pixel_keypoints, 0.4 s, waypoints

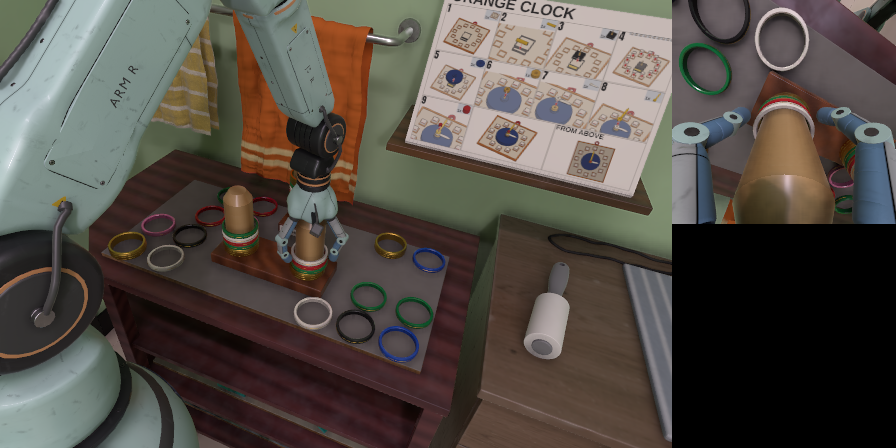R -52 45 837, -8 78 62, -92 -30 26, 84, tips 0 -50 146, 43 25 147, -43 25 146. Base. Camera 1411, 8 -78 -62

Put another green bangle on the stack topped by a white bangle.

R478413445501510445451481455t500500500i501501500m499500500
